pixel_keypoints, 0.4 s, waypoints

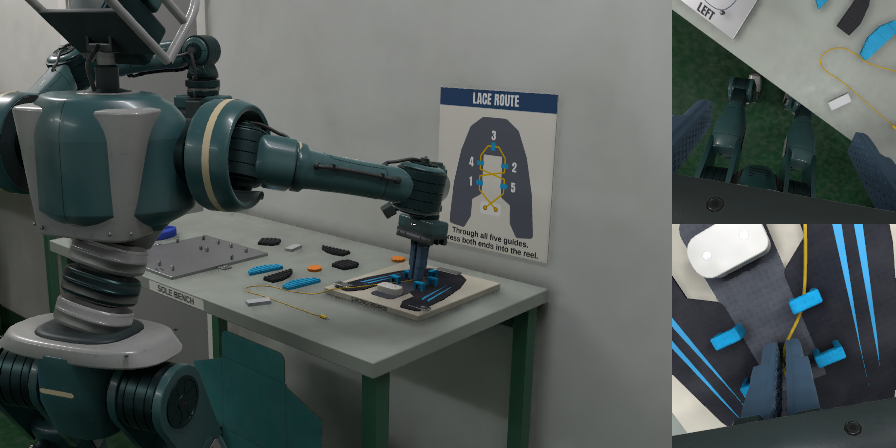R 169 106 1726, -11 98 15, -55 -19 81, 6. L -268 -142 1680, 0 97 23, 94 8 -34, 110. Base. Camera 544, 0 -97 -23

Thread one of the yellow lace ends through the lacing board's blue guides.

R604477486594562478586559474 L367307500 B500500500
